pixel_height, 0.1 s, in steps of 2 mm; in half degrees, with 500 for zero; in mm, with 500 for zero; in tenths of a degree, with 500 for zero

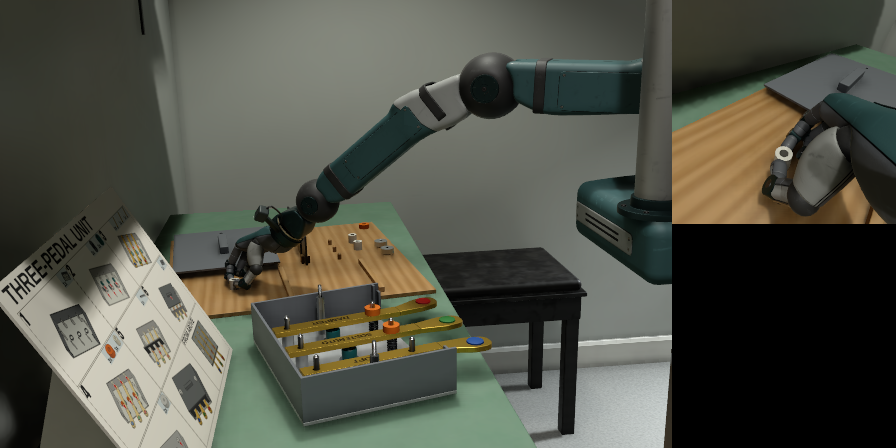R -211 471 1297, -47 84 -28, -51 0 86, 5, tips 18 32 106, 18 60 108, 6 44 70. Base. Camera 1261, -1 27 96, 100 4 0

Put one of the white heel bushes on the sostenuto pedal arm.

R232286396500500500495t500503498i501495498m500500497 B500500500
